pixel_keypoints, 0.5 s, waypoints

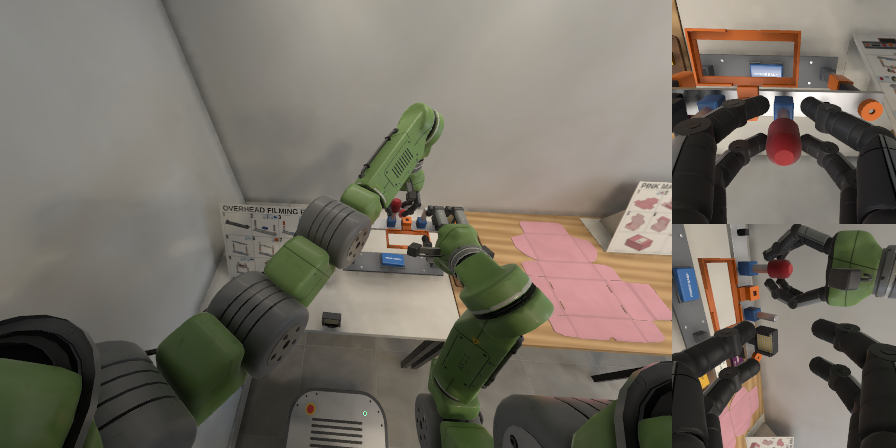R 224 7 534, 6 -35 94, 1 -94 -35, 45, tips 18 -31 147, 18 31 147, -18 31 147, -18 -30 147. L 179 -47 703, 0 64 77, -100 -5 4, 25, tips 18 21 147, 18 -20 146, -18 -20 147, -18 21 147. Base. Camera 1667, 0 -64 -77

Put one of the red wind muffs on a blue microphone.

R621540500596525502601481498t500501500i500500500m500500500r500500500 L567436527549481523567482523t500502500i500497500m500506498r500494498 B500500500
